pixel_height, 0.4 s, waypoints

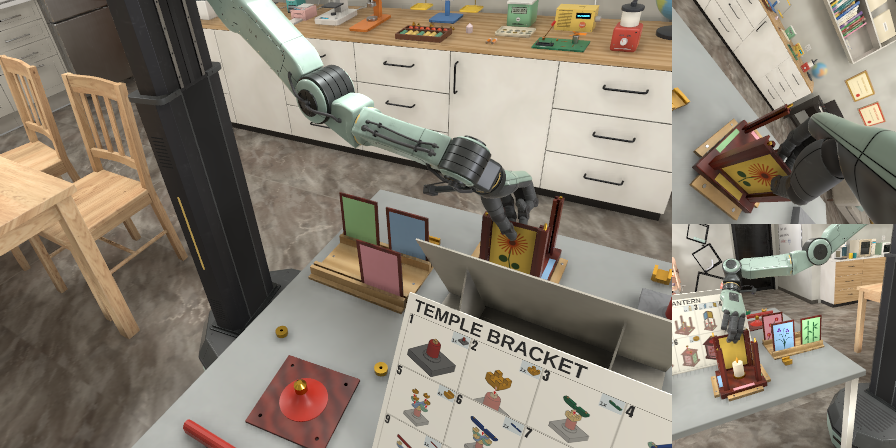R 297 668 832, 33 93 -15, 54 -5 84, 17, tips 19 38 149, 31 74 150, 8 74 150, -14 48 79. Base. Camera 824, -7 60 80, 99 11 0

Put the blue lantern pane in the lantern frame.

R513214185499500499503t500498500i500502500m500503500r500500500
